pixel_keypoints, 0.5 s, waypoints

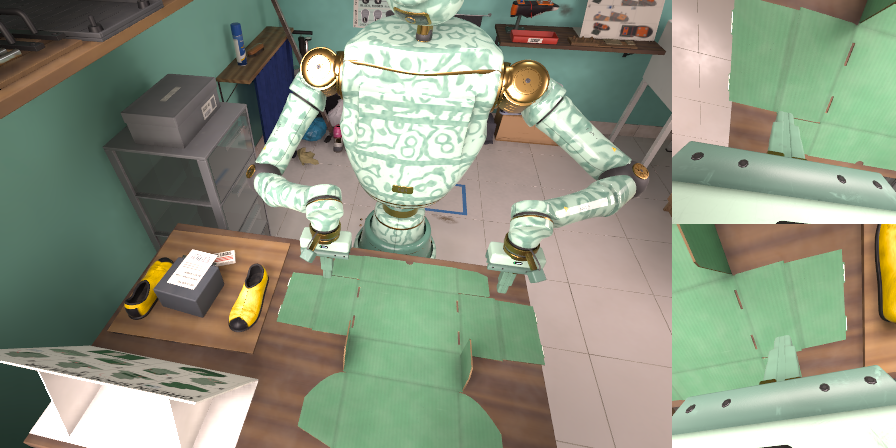R -20 117 938, 3 77 64, -98 -10 16, 0. L 396 150 913, 0 76 65, -98 -12 14, 0. Base. Camera 838, -1 -71 -70

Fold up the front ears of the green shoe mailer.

R486503610493551608483548609 L674539584654584583665586582 B500500500
